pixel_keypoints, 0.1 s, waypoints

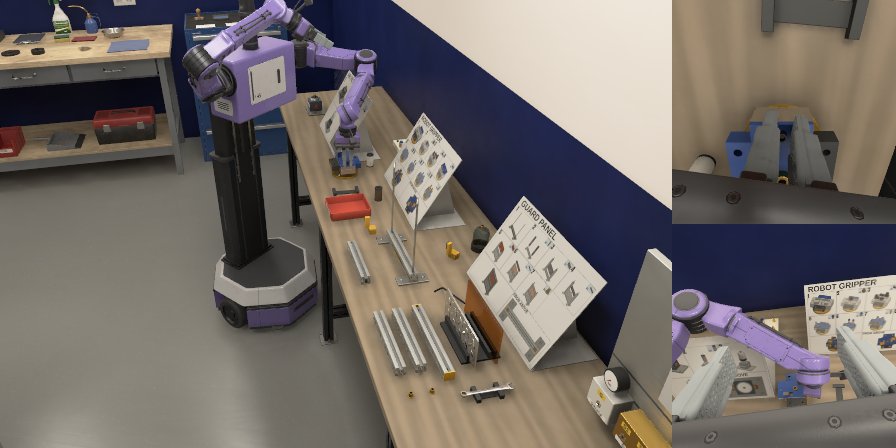R -39 -654 2077, 80 35 50, 28 52 -81, 94. L 47 -247 2322, 1 84 54, -100 2 -1, 14. Base. Camera 1138, -2 -84 -54

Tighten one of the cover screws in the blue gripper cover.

R461200500484220500492233500 L512366500507408498516406502 B500500500
